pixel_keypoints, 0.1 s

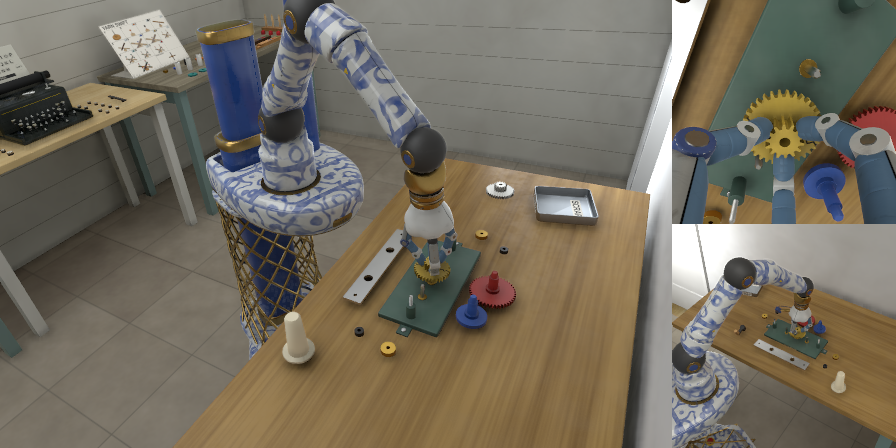R 189 74 920, 18 78 60, 85 19 -49, 22, tips 0 -19 146, 17 10 146, -17 9 146. Base. Camera 1504, -8 -82 -57

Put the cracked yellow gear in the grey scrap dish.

R593479500590549496603553504t500506498i492496497m509495496 B500500500
